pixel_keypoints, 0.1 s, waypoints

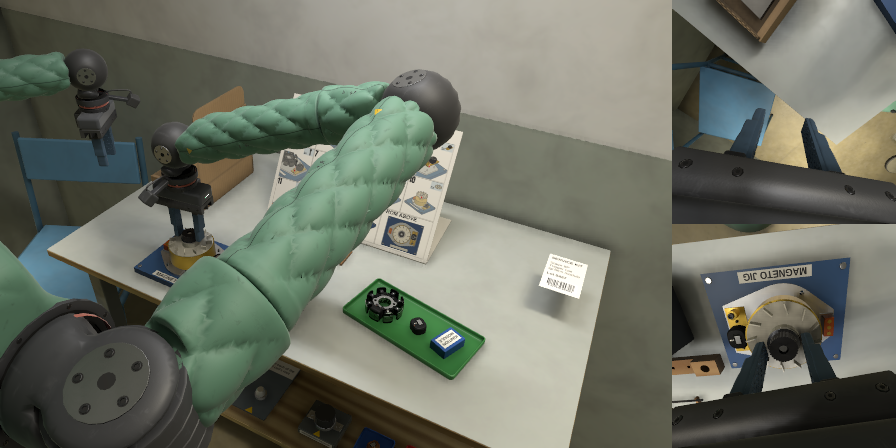R -313 17 1195, -2 81 59, -94 -22 27, 41. L -541 -162 1325, -2 81 59, 1 59 -81, 44. Base. Camera 818, 2 -80 -59

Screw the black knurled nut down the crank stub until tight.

R346439499358513504349509495 L260326500267406500276386500 B500500500
